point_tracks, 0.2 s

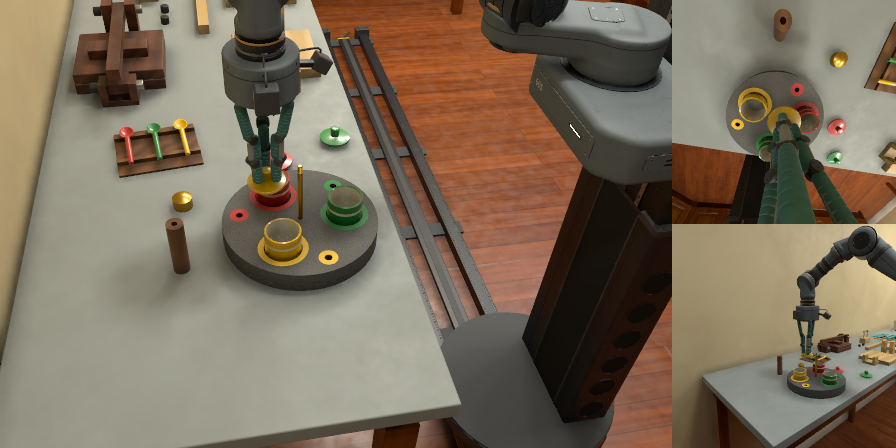R -103 -79 1000, -3 73 69, -94 -25 22, 15. Base. Camera 1647, 3 -73 -68
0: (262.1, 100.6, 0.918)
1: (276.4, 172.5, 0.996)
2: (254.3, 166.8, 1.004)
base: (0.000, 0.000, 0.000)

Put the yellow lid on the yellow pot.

0: (272.3, 124.3, 0.899)
1: (281.4, 194.6, 0.978)
2: (268.5, 191.2, 0.983)
